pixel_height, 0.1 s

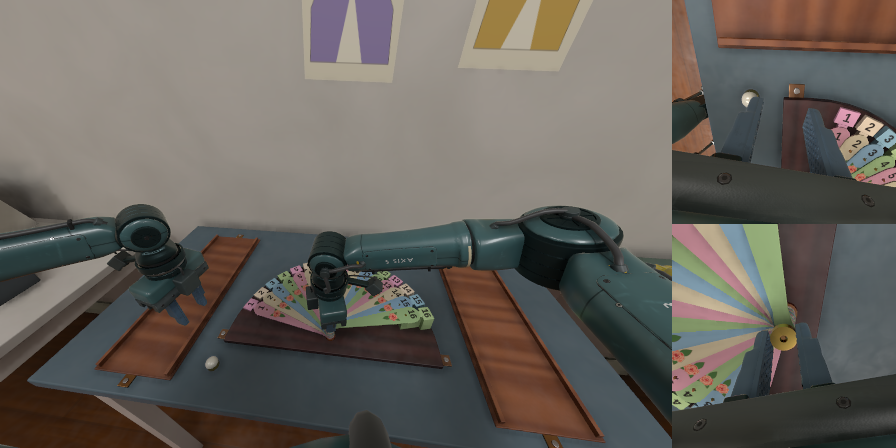R -14 456 294, -1 100 8, 17 8 -98, 22. L -302 410 289, 0 100 0, 31 0 95, 38. Base. Camera 535, 0 56 83, 100 0 0

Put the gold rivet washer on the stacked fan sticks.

R329322071499500500478 L191308125 B500500500
